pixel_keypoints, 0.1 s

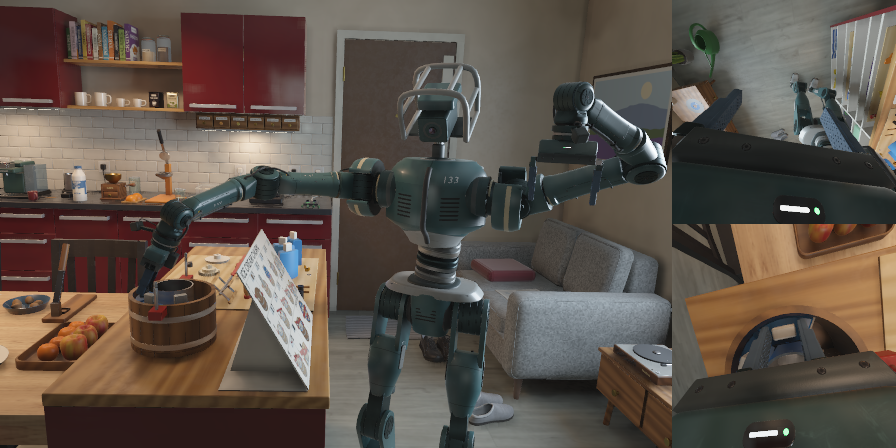R -486 160 1250, -44 88 17, -4 -21 98, 37. L 487 -58 1062, -3 98 20, -91 -11 40, 110. Base. Camera 564, 3 -98 -20

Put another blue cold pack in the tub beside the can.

R327513496 L729375500 B500500500
